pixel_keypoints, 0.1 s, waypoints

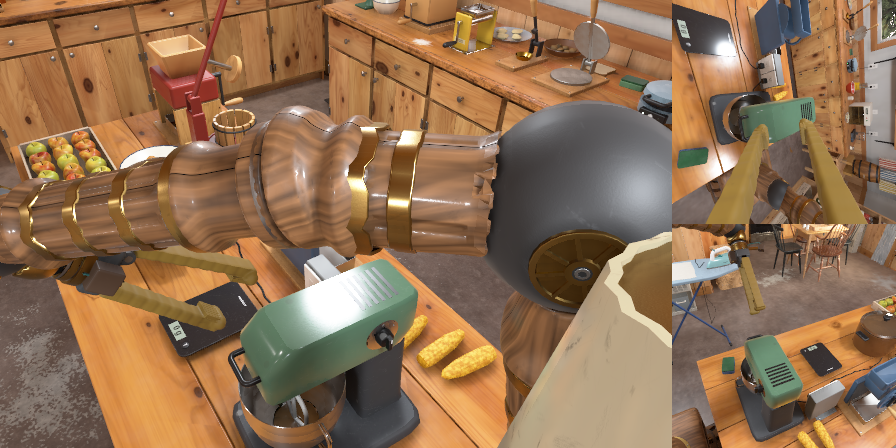R -162 105 771, 62 30 73, 58 -79 -17, 64. Camera 1817, 0 -78 -62

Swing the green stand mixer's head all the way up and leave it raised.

R295667535361702530383638518
